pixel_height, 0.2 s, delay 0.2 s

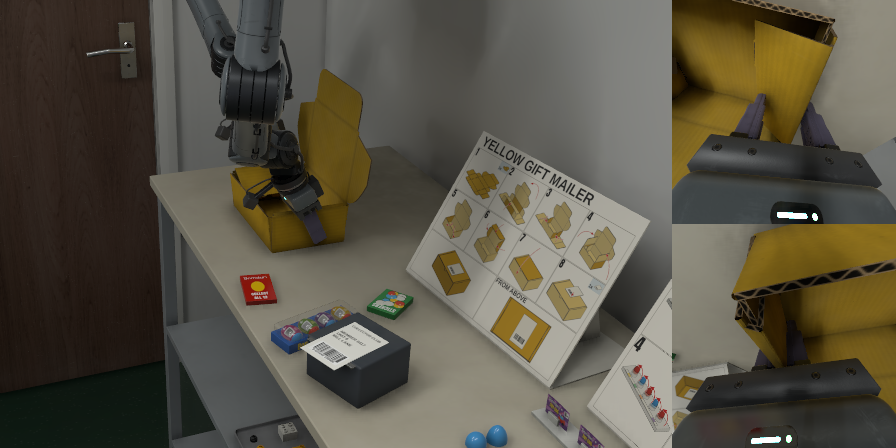R -6 836 1676, 38 91 17, -41 0 91, 12. L -99 794 1868, 29 96 -4, -38 15 91, 50. Base. Camera 863, 2 44 90, 100 -4 0

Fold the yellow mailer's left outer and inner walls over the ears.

R315233026502500500494 L274185039526496491490 B500500500
